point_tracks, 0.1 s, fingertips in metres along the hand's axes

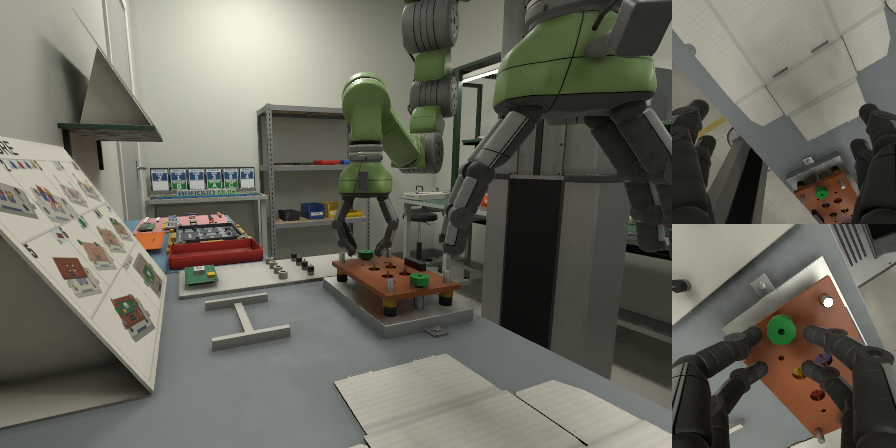R 54 40 662, 2 99 16, 98 1 -18, 35, tips 18 -26 147, 18 24 146, -18 24 147, -18 -24 147. L 165 10 277, 1 99 16, -98 -2 19, 126, tips 18 74 147, 18 -74 147, -18 -74 147, -18 74 147. Base. Camera 228, -1 -99 -16
0: (364.7, 178.0, 0.643)
1: (349.9, 244.7, 0.666)
2: (380.2, 245.4, 0.657)
3 thumb: (0.018, -0.026, 0.147)
4 index: (0.018, 0.024, 0.146)
5 middle: (-0.018, 0.024, 0.147)
6 ring: (-0.018, -0.024, 0.147)
10: (568.2, 67.8, 0.258)
11: (452.3, 232.9, 0.291)
12: (665.0, 238.7, 0.263)
13 thumb: (0.018, 0.074, 0.147)
14 index: (0.018, -0.074, 0.147)
15 middle: (-0.018, -0.074, 0.147)
16 ring: (-0.018, 0.074, 0.147)
base: (0.000, 0.000, 0.000)

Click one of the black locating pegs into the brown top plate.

0: (356.6, 167.9, 0.648)
1: (342.6, 234.4, 0.672)
2: (371.6, 235.0, 0.662)
3 thumb: (0.018, -0.025, 0.146)
4 index: (0.018, 0.024, 0.147)
10: (568.1, 67.7, 0.258)
11: (452.3, 232.7, 0.291)
12: (664.9, 238.5, 0.263)
